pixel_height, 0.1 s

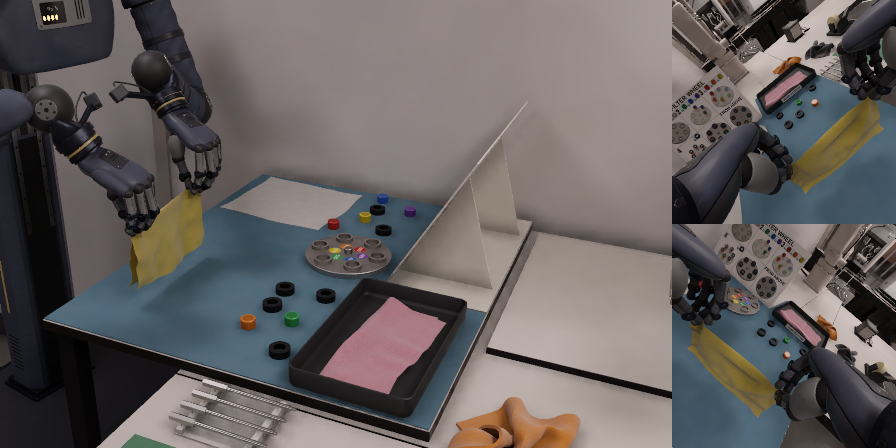R -317 513 1126, 2 99 11, 99 0 -17, 0, tips 15 41 122, 21 54 124, 4 56 124, -13 52 121, -27 54 109. L -254 514 1290, -3 100 -7, -85 1 52, 0, tips 15 -43 123, 21 -57 125, 4 -56 124, -13 -52 122, -28 -54 109. Base. Camera 670, 1 41 91, 100 -2 0

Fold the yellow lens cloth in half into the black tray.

R135219160500501500500t500505498i500495498m500499499r500500500l500500500 L191184159500500500500t501495498i500505498m500502499r500500500l500500500
